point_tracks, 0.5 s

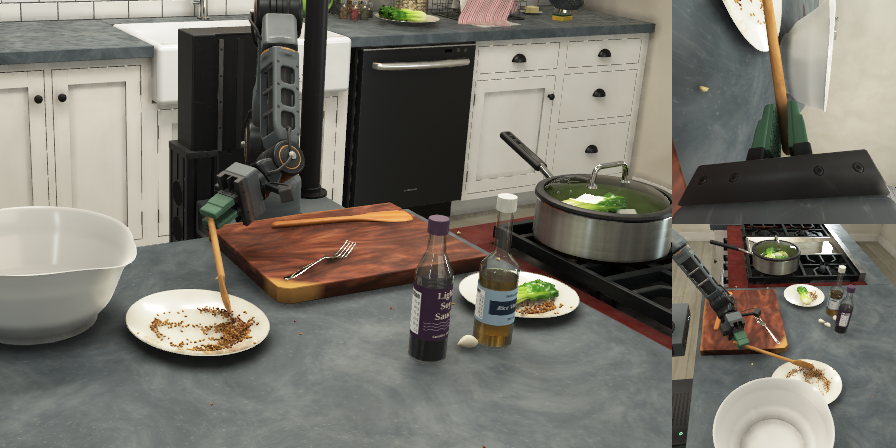R -216 -14 1844, -59 53 -60, -13 -81 -58, 11. Camera 1638, 5 -94 -33
0: (255.8, 180.6, 1.917)
1: (213.9, 222.4, 1.853)
2: (210.3, 207.9, 1.835)

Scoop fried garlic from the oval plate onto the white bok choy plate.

0: (303.0, 179.8, 1.889)
1: (249.0, 215.9, 1.852)
2: (245.6, 206.5, 1.841)
